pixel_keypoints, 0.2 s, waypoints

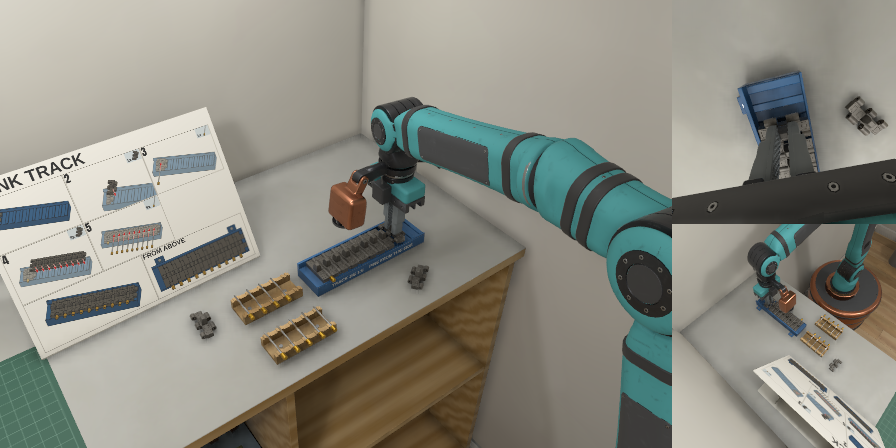R 112 1 1209, 1 77 64, 58 52 -63, 11. Camera 824, 0 -77 -64

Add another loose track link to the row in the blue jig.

R557428500551498497557507503
